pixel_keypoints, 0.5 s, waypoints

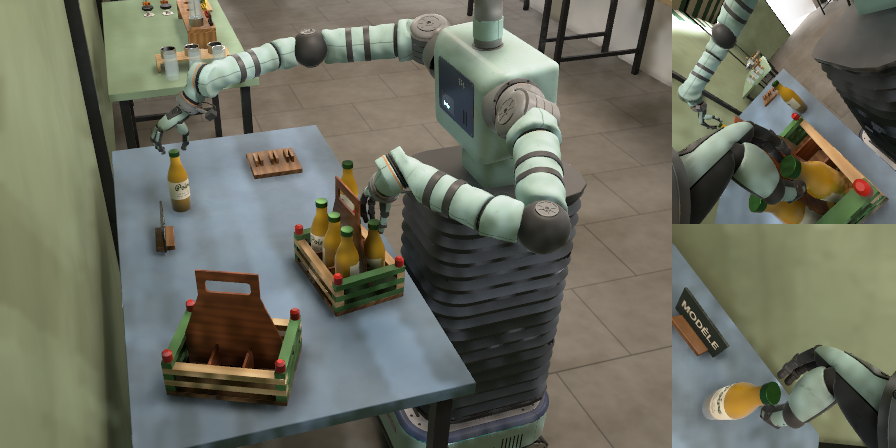R -409 -191 1854, -3 75 67, -96 16 -22, 39, tips 13 14 104, 18 65 105, 3 66 105. L 83 -3 1550, -1 84 55, 43 50 -75, 35, tips 13 -15 104, 18 -64 105, 3 -63 105. Base. Camera 1019, -1 -84 -54

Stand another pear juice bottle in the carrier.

R334340508344398506334400510t502522496i500482497m500488499 L540412495545498493531477497t500500500i500499500m500500500 B500500500
